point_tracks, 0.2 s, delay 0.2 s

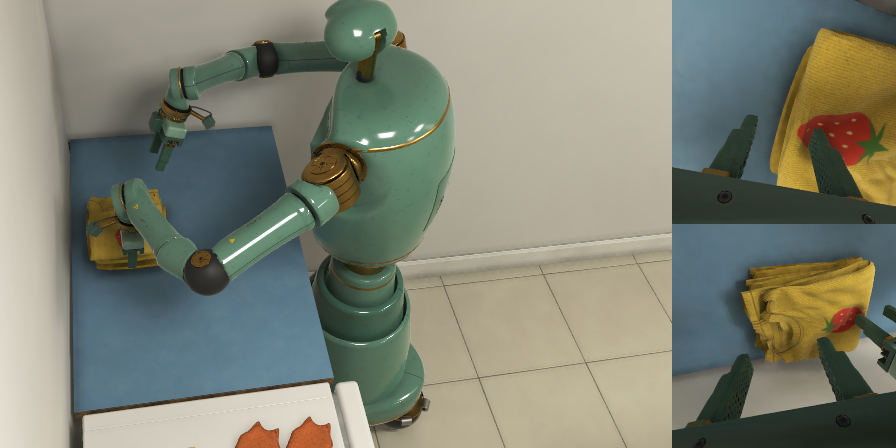R -429 -161 2033, -41 76 51, 35 64 -69, 62. L -481 67 1982, -20 59 79, -23 -81 54, 50. Base. Camera 1620, 10 -67 -73
0: (172.2, 114.7, 1.972)
1: (153.4, 146.0, 2.061)
2: (160.2, 166.0, 2.005)
10: (130.1, 221.6, 1.888)
11: (128.4, 239.4, 2.001)
12: (131.5, 264.1, 1.963)
base: (0.000, 0.000, 0.000)

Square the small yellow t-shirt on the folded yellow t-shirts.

0: (172.2, 114.6, 1.972)
1: (153.4, 146.0, 2.061)
2: (160.2, 166.0, 2.005)
10: (129.5, 197.9, 1.869)
11: (126.4, 220.8, 1.978)
12: (129.3, 244.2, 1.936)
